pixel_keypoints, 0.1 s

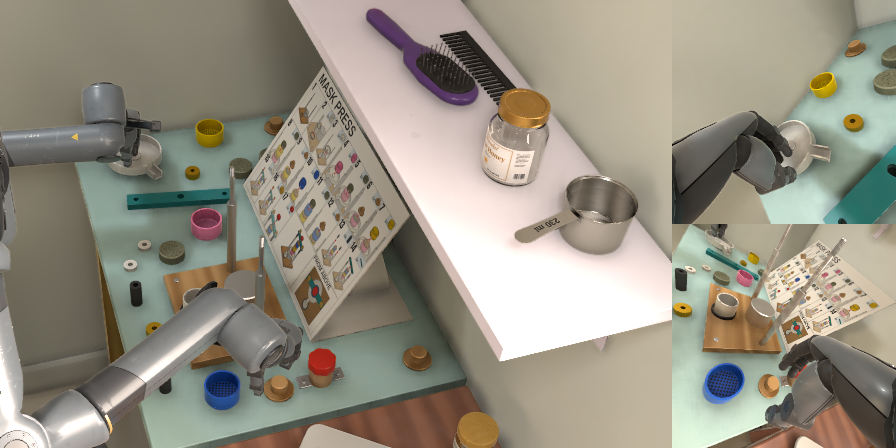R -106 228 1606, -8 73 68, 35 -62 70, 54, tips 16 11 123, 27 82 125, 6 82 125, -13 40 67. L -403 -135 2006, -8 73 68, 0 68 -73, 14, tips 17 -31 124, 25 -62 124, 6 -62 125, -13 -40 66. Base. Camera 1350, 8 -73 -68

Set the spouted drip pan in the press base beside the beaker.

R433640500421743499441689501t500499500i500500500r500500500 L290321500292405499295386501t500500500i500500500m500500500r500499500 B500500500
